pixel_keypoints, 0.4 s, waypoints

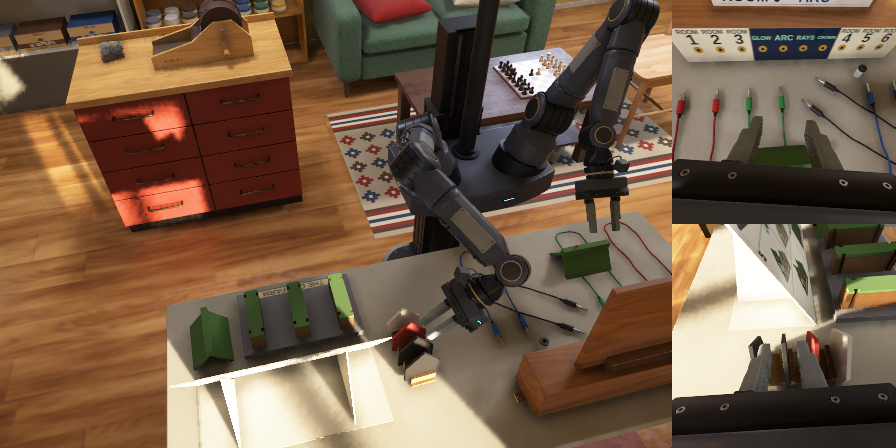R 207 231 1202, -74 60 31, -25 -67 70, 28. L 665 8 1335, 9 100 1, -100 9 -3, 46. Base. Camera 1148, -4 -71 -70

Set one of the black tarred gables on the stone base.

R635608500595666500587640500 L778431511753497520781506506 B500500500
